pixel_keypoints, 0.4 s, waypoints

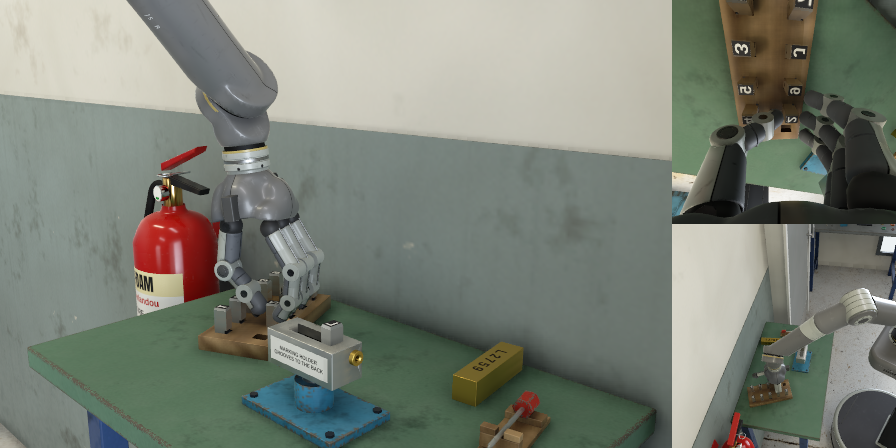R -94 101 948, 12 98 19, 93 -4 -38, 21, tips 0 -13 176, 30 34 178, 0 32 178, -30 34 178. Camera 377, 0 -97 -23

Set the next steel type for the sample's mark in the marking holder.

R417482500418612499441612502t500504498i500501501m500497500r500501501
